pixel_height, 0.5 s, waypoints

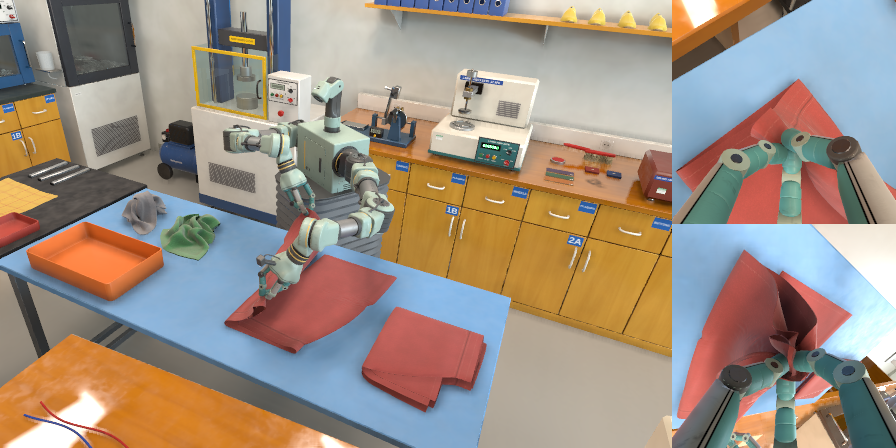R -65 751 1392, 41 87 -29, 79 -49 -36, 4, tips 0 -1 147, 10 10 146, -12 9 145. L -154 812 1014, -55 83 -3, -72 -46 52, 4, tips 0 6 145, -8 -7 142, -12 2 143. Base. Camera 940, 3 50 87, 100 -5 0

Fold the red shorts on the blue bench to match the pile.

R317220169488501488537t500532473i464474464m533479470 L282309094508491531537t500470477i478525469m535511471 B500500500
